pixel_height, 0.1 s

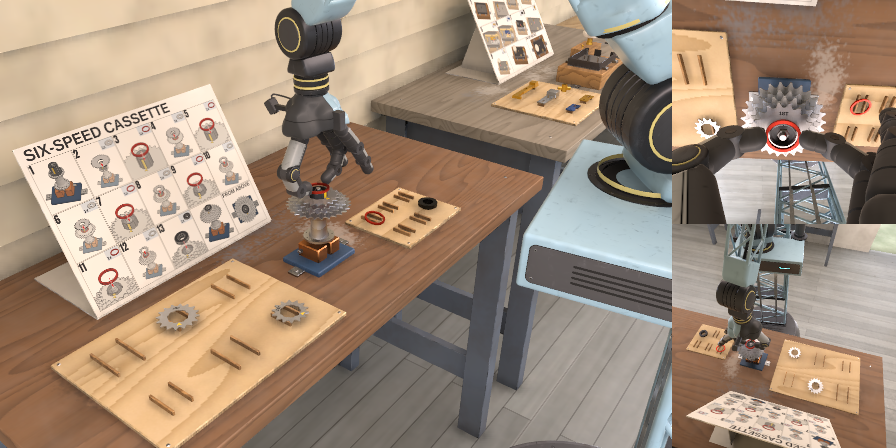R -35 552 1099, 4 100 -3, 62 0 79, 35, tips 0 -31 158, 30 114 166, 0 27 160, -30 113 166. Camera 693, 0 50 87, 100 0 0

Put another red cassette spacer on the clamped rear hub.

R317187140500500500496t500501500i500500500m500498500r500500500
